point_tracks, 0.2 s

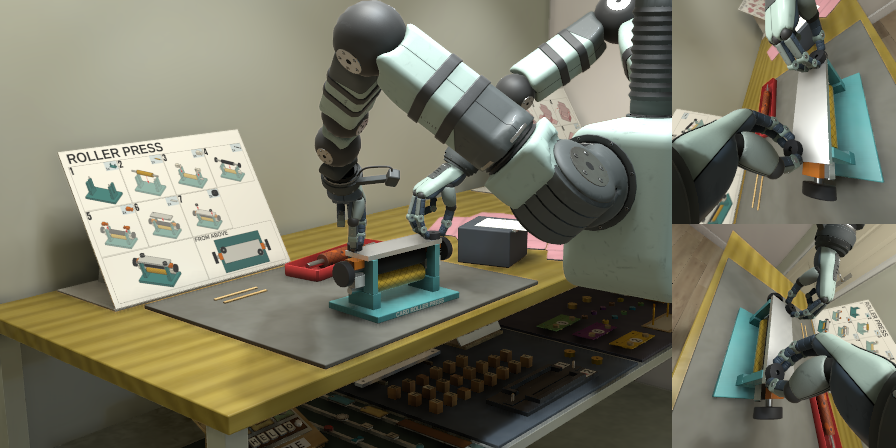R 169 12 1617, 2 98 22, -98 6 -19, 18, tips 12 25 104, 20 55 105, 6 56 105, -9 34 50. L 31 30 1546, 2 98 21, -12 21 -97, 18, tips 12 -24 104, 20 -55 105, 5 -56 105, -8 -34 51. Base. Camera 493, -2 -98 -22
0: (433.1, 161.0, 1.591)
1: (443.2, 229.1, 1.620)
2: (422.1, 230.4, 1.613)
3: (0.012, 0.025, 0.104)
4: (0.020, 0.055, 0.105)
5: (0.006, 0.056, 0.105)
6: (-0.009, 0.034, 0.050)
10: (352.6, 169.1, 1.521)
11: (352.7, 243.6, 1.527)
12: (355.2, 238.3, 1.564)
13: (0.012, -0.024, 0.104)
14: (0.020, -0.055, 0.105)
15: (0.005, -0.056, 0.105)
16: (-0.008, -0.034, 0.051)
base: (0.000, 0.000, 0.000)

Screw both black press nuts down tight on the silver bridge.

0: (433.3, 161.5, 1.590)
1: (439.3, 230.6, 1.613)
2: (425.9, 229.9, 1.619)
3: (0.015, 0.040, 0.099)
4: (0.019, 0.047, 0.103)
5: (0.005, 0.048, 0.102)
6: (-0.009, 0.035, 0.048)
10: (353.2, 169.2, 1.521)
11: (350.3, 242.4, 1.536)
12: (358.1, 239.6, 1.555)
13: (0.014, -0.035, 0.100)
14: (0.019, -0.048, 0.104)
15: (0.005, -0.050, 0.103)
16: (-0.008, -0.034, 0.049)
